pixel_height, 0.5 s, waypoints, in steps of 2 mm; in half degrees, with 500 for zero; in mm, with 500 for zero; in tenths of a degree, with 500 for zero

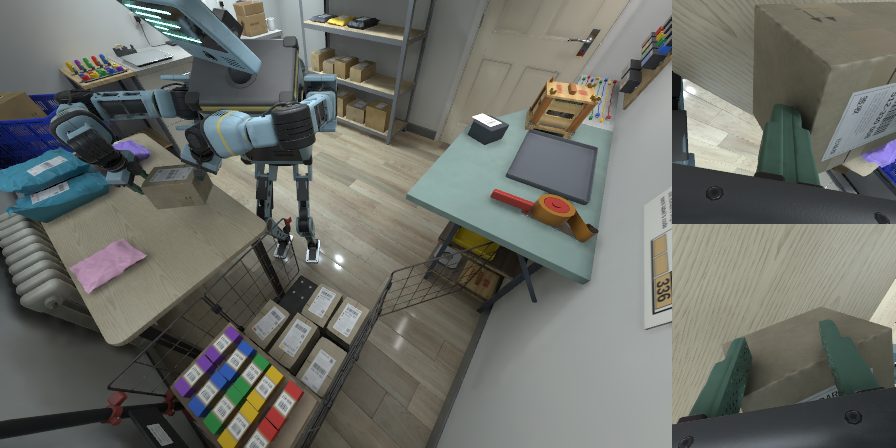R -700 552 652, -8 94 32, -8 -33 94, 54. L -501 548 682, -48 86 16, -87 -49 4, 0. Base. Camera 1490, -1 77 64, 100 2 0

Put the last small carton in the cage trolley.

R144183469501499499499 L198175473500500503501 B504502525
